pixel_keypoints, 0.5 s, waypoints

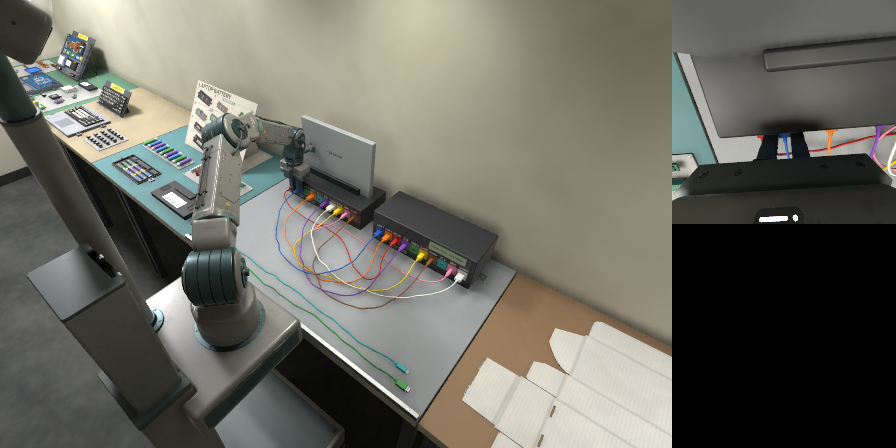R -150 -130 1430, 0 76 65, 76 42 -50, 16. Base. Camera 890, -1 -75 -66

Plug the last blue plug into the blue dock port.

R459407501459446498462448504 B500500500
